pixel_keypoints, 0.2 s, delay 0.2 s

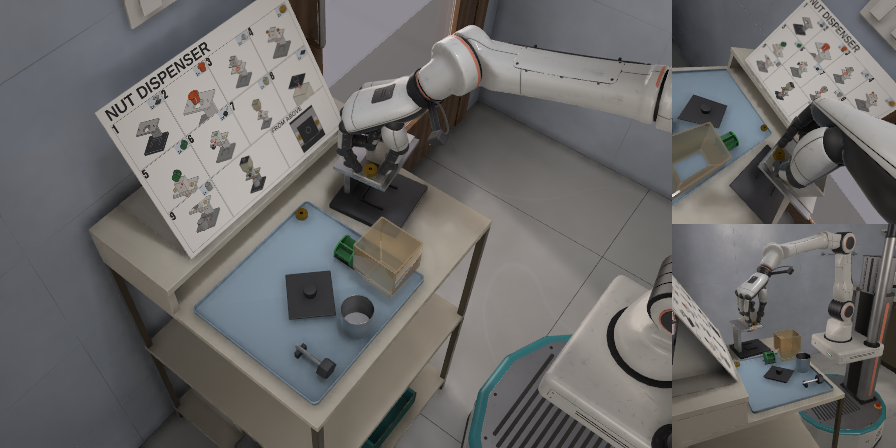R 61 -105 1287, 2 57 82, -97 -19 16, 14, tips 19 41 176, 25 90 178, 10 63 99, -14 59 88, -31 58 79. Camera 1138, 0 -59 -81

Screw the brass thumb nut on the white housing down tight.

R535344500538414501528411499t486512499i514489499m500500499r500500500l501500499
